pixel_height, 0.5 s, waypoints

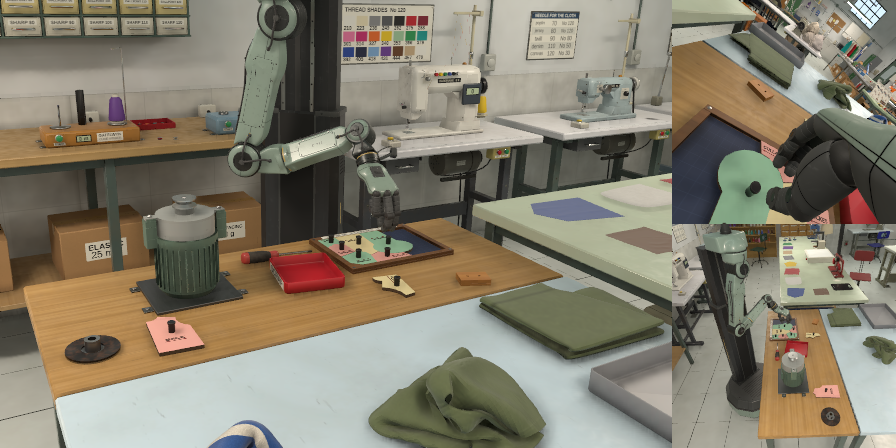R 146 599 1777, 3 100 -6, 35 -7 -93, 26, tips 20 34 149, 31 79 150, 8 78 150, -14 49 79. Base. Camera 679, 1 32 95, 100 -2 0

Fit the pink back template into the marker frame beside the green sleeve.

R339236089500553500499t500500500i500500500m500501500r500500500 B500500500
